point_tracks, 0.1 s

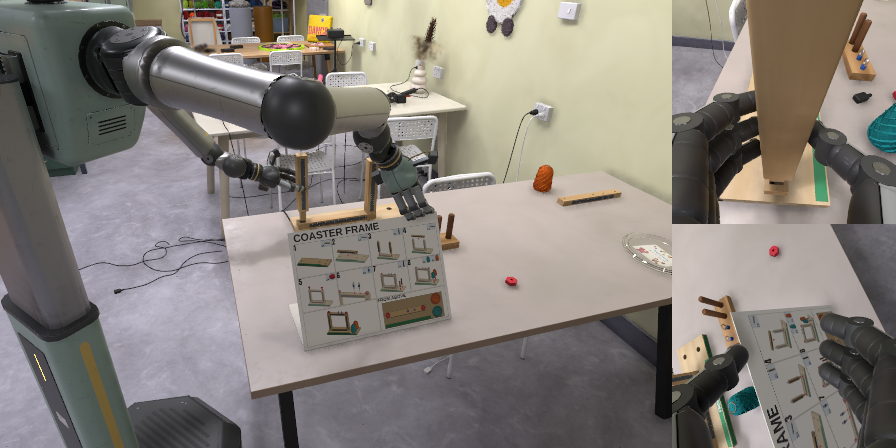R 197 -58 1089, 53 54 65, -2 78 -63, 58, tips 0 -39 145, 23 37 146, 0 37 147, -23 37 147. L -127 -135 1584, 86 22 46, 32 47 -82, 31, tips 0 25 144, 23 -24 146, 0 -24 147, -23 -24 146. Base. Camera 1594, 1 -87 -49
0: (395.4, 167.6, 1.010)
1: (416.6, 186.9, 1.113)
2: (419.6, 211.3, 1.064)
3: (0.000, -0.039, 0.145)
4: (0.023, 0.037, 0.146)
5: (0.000, 0.037, 0.147)
6: (-0.023, 0.037, 0.147)
10: (265.9, 174.6, 1.528)
11: (300.0, 187.0, 1.563)
12: (296.3, 181.2, 1.604)
13: (0.000, 0.025, 0.144)
14: (0.023, -0.024, 0.146)
15: (0.000, -0.024, 0.147)
16: (-0.023, -0.024, 0.146)
base: (0.000, 0.000, 0.000)

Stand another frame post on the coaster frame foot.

0: (395.4, 167.6, 1.010)
1: (416.6, 186.8, 1.113)
2: (419.6, 211.3, 1.064)
5: (0.000, 0.036, 0.147)
6: (-0.023, 0.036, 0.147)
10: (265.8, 176.0, 1.531)
11: (299.3, 187.4, 1.572)
12: (296.7, 183.3, 1.601)
13: (0.000, 0.006, 0.138)
14: (0.023, -0.012, 0.143)
15: (0.000, -0.013, 0.144)
16: (-0.023, -0.013, 0.144)
